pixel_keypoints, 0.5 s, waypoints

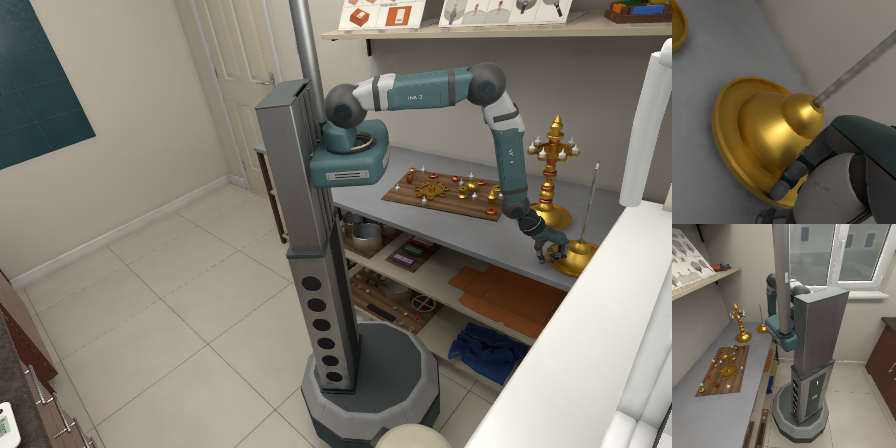R 646 109 1222, 16 83 53, 97 -3 -23, 5, tips 15 30 125, 16 55 123, 7 44 74. Base. Camera 865, -15 -83 -53

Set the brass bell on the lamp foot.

R717504500705553501717553500t500500500i496510503m500500500 B500500500
